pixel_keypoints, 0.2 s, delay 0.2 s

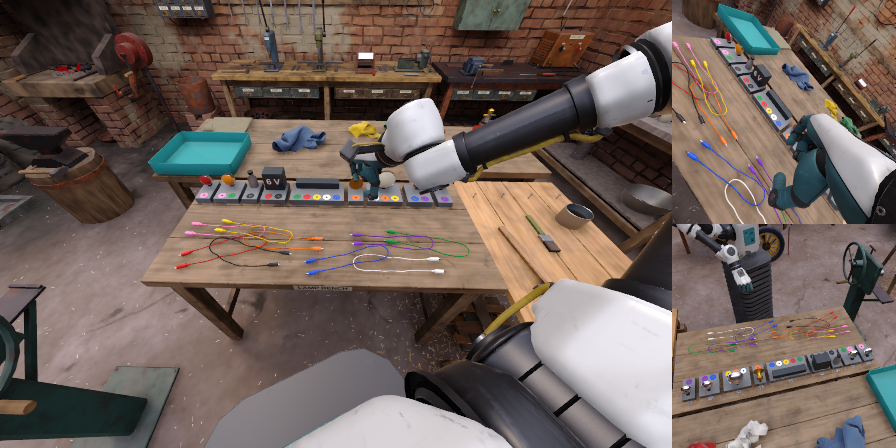R 62 -86 551, -3 66 75, -38 -70 60, 27, tips 16 18 107, 16 76 108, 6 43 74, -10 40 67, -21 39 59. Base. Camera 1492, 0 -67 -74

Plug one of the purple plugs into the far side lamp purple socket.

R543361504536438511526418513t499499500i500500500m500500500r500500500l500500500
